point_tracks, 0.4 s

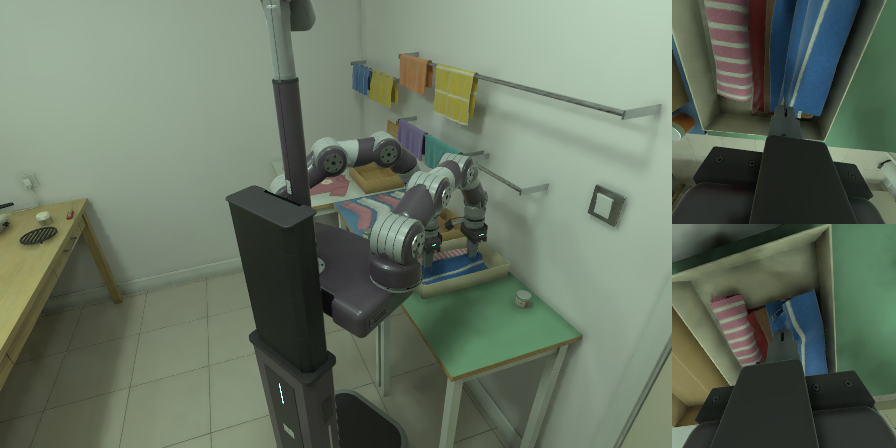R 494 105 1428, 12 85 52, 23 48 -85, 2. L 324 139 1395, 9 86 50, 24 47 -85, 2. Base. Camera 927, -6 -86 -50
0: (472.8, 223.9, 1.366)
1: (469.2, 250.1, 1.437)
2: (472.4, 253.5, 1.418)
10: (427.1, 233.5, 1.335)
11: (427.4, 263.9, 1.386)
12: (424.7, 260.4, 1.404)
base: (0.000, 0.000, 0.000)

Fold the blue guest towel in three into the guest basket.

0: (470.5, 225.4, 1.386)
1: (466.4, 251.2, 1.458)
2: (469.6, 254.7, 1.438)
10: (424.9, 234.8, 1.356)
11: (424.9, 264.7, 1.406)
12: (422.2, 261.1, 1.426)
